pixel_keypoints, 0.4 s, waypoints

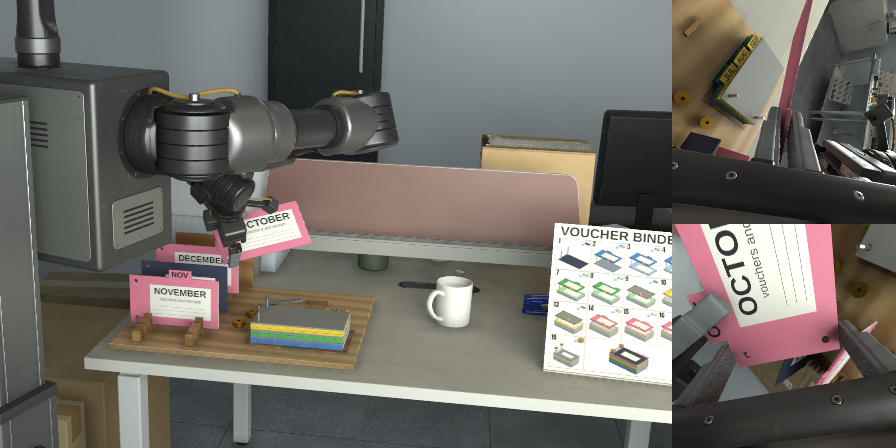R -228 30 1848, -14 48 86, 34 84 -41, 104. L -200 -19 1890, 68 68 -26, 15 -48 -86, 9. Base. Camera 1489, 3 -96 -27

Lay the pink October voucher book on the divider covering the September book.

R391477500382485499397556501 L365424502402473500401485503 B500500500
